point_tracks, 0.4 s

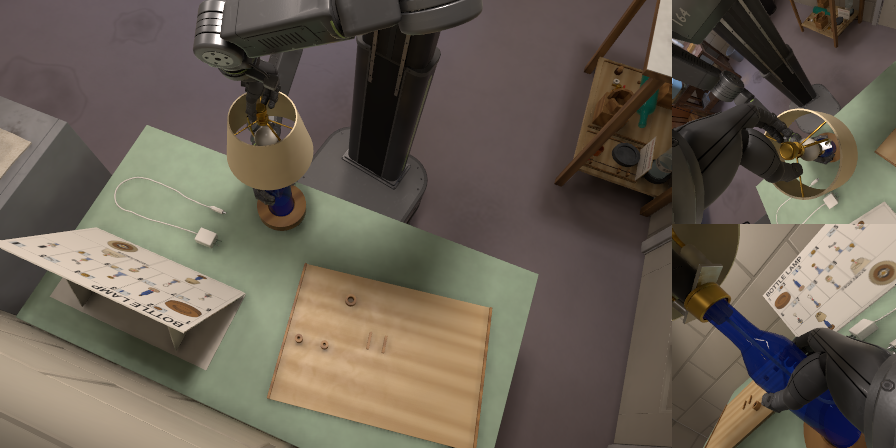R -130 -78 1111, 68 69 -24, -73 62 -28, 48, tips 13 6 104, 18 67 105, 3 67 105, -10 69 102, -24 71 92. L -132 -203 841, -16 63 76, -41 65 -63, 38, tips 13 -14 105, 20 -65 106, 5 -64 105, -9 -33 55, -18 -33 48. Base. Camera 1126, 2 -39 -92
0: (246.3, 155.2, 1.140)
1: (290.1, 180.6, 1.121)
2: (267.7, 198.1, 1.102)
3: (0.013, 0.006, 0.104)
4: (0.018, 0.067, 0.105)
5: (0.003, 0.067, 0.105)
6: (-0.010, 0.069, 0.102)
7: (-0.024, 0.071, 0.092)
10: (262.6, 44.7, 0.750)
11: (251.0, 115.8, 0.822)
12: (267.8, 99.3, 0.859)
13: (0.013, -0.014, 0.105)
14: (0.020, -0.065, 0.106)
15: (0.005, -0.064, 0.105)
16: (-0.009, -0.033, 0.055)
17: (-0.018, -0.033, 0.048)
base: (0.000, 0.000, 0.000)

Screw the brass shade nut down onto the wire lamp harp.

0: (246.4, 155.5, 1.140)
1: (287.8, 182.9, 1.119)
2: (270.5, 196.5, 1.104)
3: (0.011, 0.023, 0.102)
4: (0.017, 0.058, 0.105)
5: (0.003, 0.062, 0.104)
6: (-0.010, 0.067, 0.101)
7: (-0.023, 0.067, 0.092)
10: (239.5, 46.5, 0.748)
11: (267.3, 116.1, 0.823)
12: (253.0, 100.5, 0.858)
13: (0.012, -0.014, 0.105)
15: (0.006, -0.064, 0.105)
17: (-0.018, -0.033, 0.050)
